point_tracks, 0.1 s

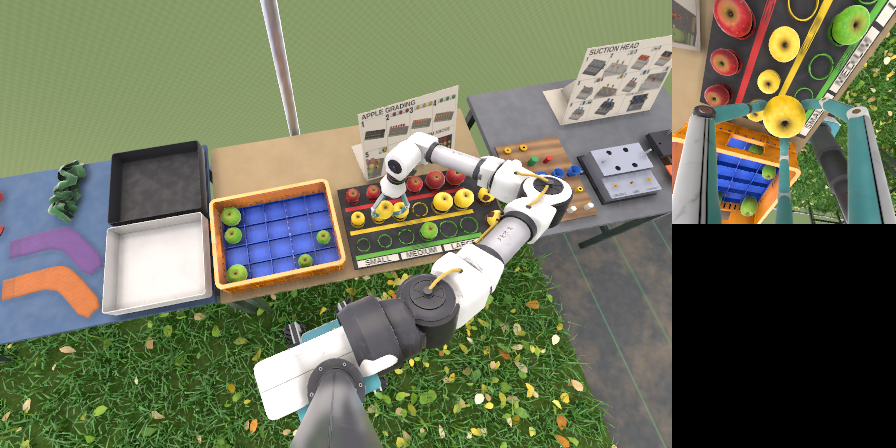R 176 -51 1174, -4 45 89, 12 89 -44, 57, tips 0 -35 198, 30 17 199, -29 18 199. Base. Camera 1253, 0 -36 -93
0: (389.9, 191.0, 1.067)
1: (381.7, 199.8, 1.191)
2: (385.6, 218.2, 1.157)
3: (0.000, -0.035, 0.198)
4: (0.030, 0.017, 0.199)
5: (-0.029, 0.018, 0.199)
base: (0.000, 0.000, 0.000)

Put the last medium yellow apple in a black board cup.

0: (407.7, 183.8, 1.075)
1: (398.4, 194.7, 1.196)
2: (401.8, 209.4, 1.169)
3: (0.000, -0.008, 0.192)
4: (-0.004, -0.004, 0.187)
5: (0.004, -0.003, 0.188)
